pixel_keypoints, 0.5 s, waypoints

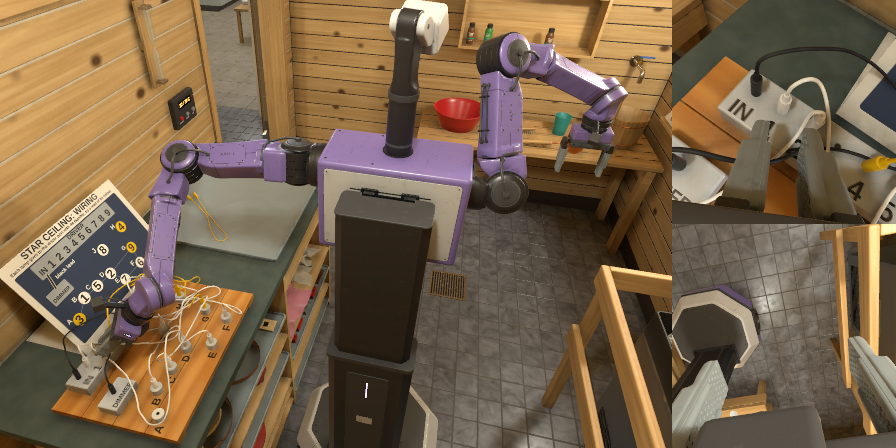R 670 -153 1273, 0 79 62, 97 15 -19, 94. L -547 288 1090, -69 65 31, -22 -60 77, 24. Base. Camera 1023, 1 -79 -62

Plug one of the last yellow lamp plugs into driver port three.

R754357500 L303627492275661493273683493 B500500500
